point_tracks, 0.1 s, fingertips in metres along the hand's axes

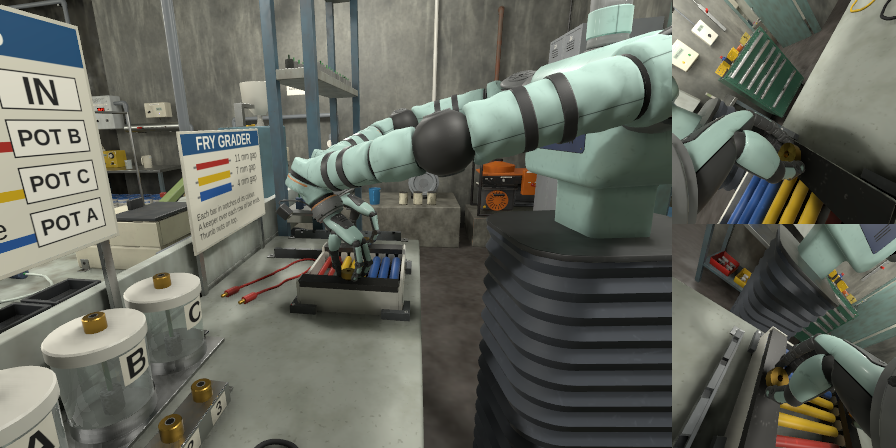R 68 36 893, 4 96 27, 84 12 -52, 23, tips 12 21 105, 18 56 106, 3 57 105. L 25 94 697, 4 96 26, -82 -12 56, 22, tips 15 -20 104, 18 -55 105, 3 -54 106. Base. Camera 1229, -4 -96 -26
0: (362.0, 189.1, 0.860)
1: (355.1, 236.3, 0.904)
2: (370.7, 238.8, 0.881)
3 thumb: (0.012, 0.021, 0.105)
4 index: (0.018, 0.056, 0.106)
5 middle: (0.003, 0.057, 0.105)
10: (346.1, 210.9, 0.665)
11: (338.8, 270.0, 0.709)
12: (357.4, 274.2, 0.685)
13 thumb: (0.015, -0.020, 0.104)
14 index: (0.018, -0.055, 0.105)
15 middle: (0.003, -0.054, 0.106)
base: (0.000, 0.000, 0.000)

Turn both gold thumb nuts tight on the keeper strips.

0: (362.2, 189.1, 0.860)
1: (359.9, 236.2, 0.904)
2: (366.3, 239.0, 0.880)
3 thumb: (0.013, 0.029, 0.104)
4 index: (0.017, 0.050, 0.104)
5 middle: (0.003, 0.055, 0.105)
10: (346.1, 210.5, 0.665)
11: (344.3, 269.4, 0.708)
12: (351.5, 274.0, 0.686)
13 thumb: (0.012, -0.027, 0.103)
14 index: (0.018, -0.050, 0.104)
15 middle: (0.003, -0.050, 0.104)
